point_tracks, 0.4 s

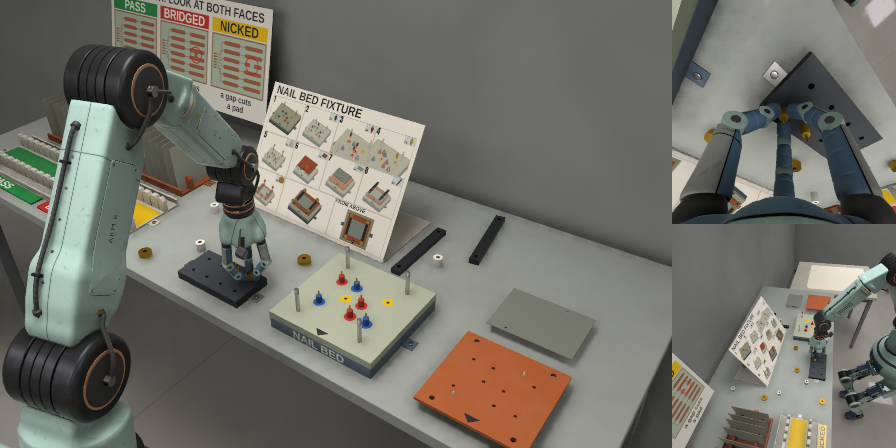R -176 98 1321, 5 83 56, -91 -19 36, 9, tips 0 -12 147, 10 6 148, -11 6 147. Base. Camera 853, -4 -83 -56
0: (240.6, 222.6, 1.253)
1: (254.3, 273.1, 1.316)
2: (242.0, 270.0, 1.326)
3: (0.000, -0.012, 0.147)
4: (0.010, 0.006, 0.148)
5: (-0.011, 0.006, 0.147)
base: (0.000, 0.000, 0.000)

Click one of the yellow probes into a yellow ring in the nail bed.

0: (240.4, 218.8, 1.249)
1: (252.2, 269.2, 1.312)
2: (243.6, 267.1, 1.320)
3: (0.000, -0.002, 0.141)
4: (-0.004, -0.002, 0.138)
5: (0.002, -0.002, 0.138)
